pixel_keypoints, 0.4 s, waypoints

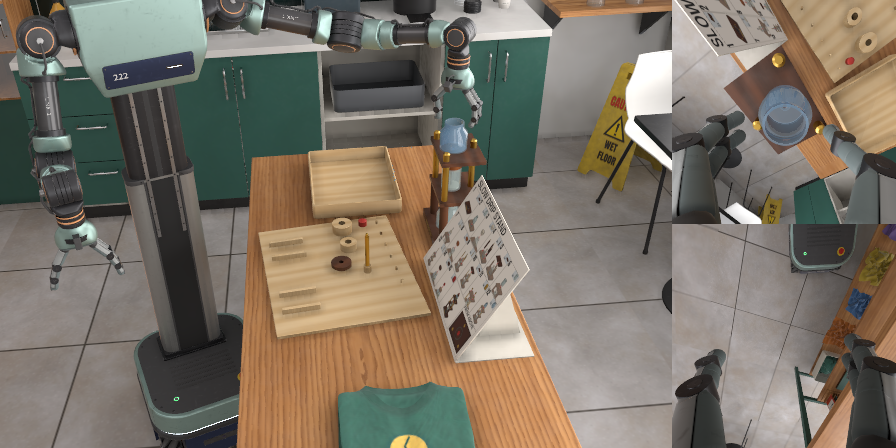R -576 119 1667, 4 83 55, 91 -25 32, 126, tips 0 -75 146, 12 74 147, -12 74 147. L 327 -292 1972, 4 84 55, -85 -26 46, 86, tips 0 53 145, 12 -51 146, -12 -51 147. Base. Camera 1230, -4 -83 -55

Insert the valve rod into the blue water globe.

R240511500220588500284562500 L620275498599331499638343497t500500500i500499500m500500500 B500500500
